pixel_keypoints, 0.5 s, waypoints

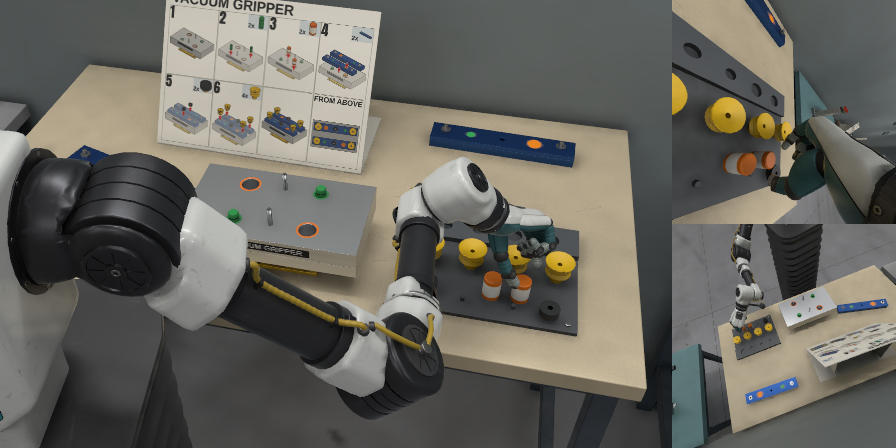R 292 70 1194, 32 87 38, 71 -48 51, 27, tips 15 18 125, 15 75 125, 6 43 74, -10 40 66, -21 39 59. Base. Camera 938, -1 -73 -68

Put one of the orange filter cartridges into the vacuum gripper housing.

R667476510677586512692567508t500506500i500495500m500500500r500500500l500500500 B500500500
